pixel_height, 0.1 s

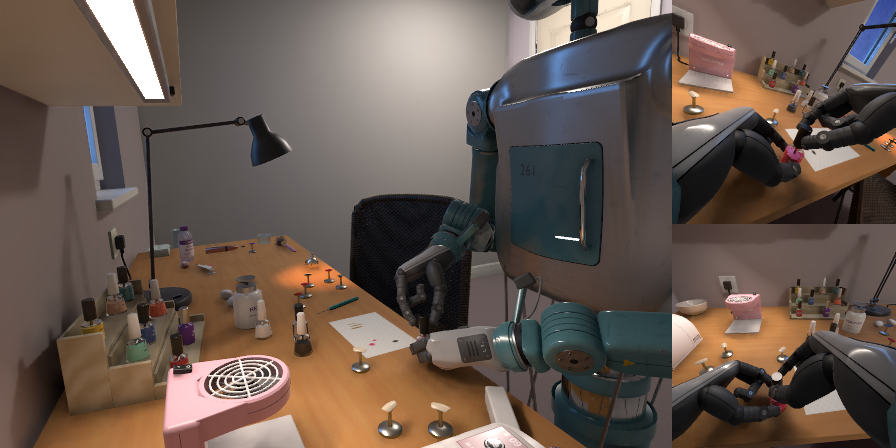R 130 272 629, -4 76 -65, -100 -1 4, 8, tips 15 31 124, 15 64 125, 7 45 63. L 134 318 616, -23 47 85, 97 0 26, 11, tips 16 -29 124, 15 -65 125, 6 -45 63. Camera 339, -1 17 99, 100 5 0

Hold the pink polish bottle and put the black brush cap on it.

R422317069520460502502t500498500i500500500m500500501 L427347021500500500489t502479493i504523492m500500500
